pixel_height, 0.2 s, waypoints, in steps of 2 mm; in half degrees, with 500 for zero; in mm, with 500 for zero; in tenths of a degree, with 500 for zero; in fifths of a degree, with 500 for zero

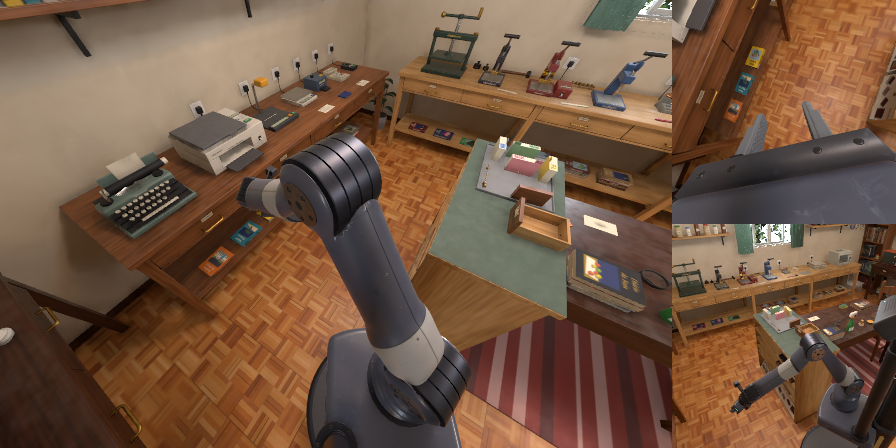R -210 561 525, -5 81 58, 100 1 7, 52. Base. Head 1 51. Camera 1598, 0 78 62, 100 0 0

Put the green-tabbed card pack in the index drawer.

R273205518 B521522492 E500499
